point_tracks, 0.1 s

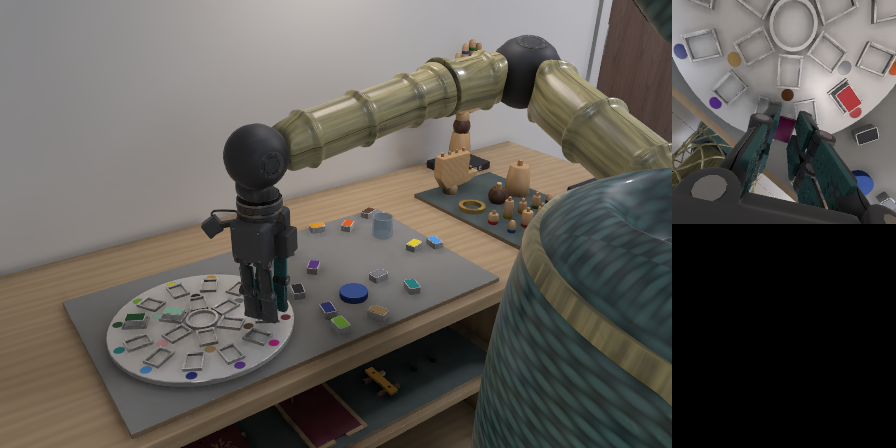R -104 118 918, 1 90 44, 39 -41 82, 20. Camera 578, 0 -90 -44
0: (260.5, 230.2, 0.865)
1: (258.6, 309.0, 0.902)
2: (271.6, 295.2, 0.935)

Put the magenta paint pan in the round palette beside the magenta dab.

0: (252.0, 239.2, 0.850)
1: (250.0, 318.2, 0.888)
2: (263.0, 305.6, 0.917)
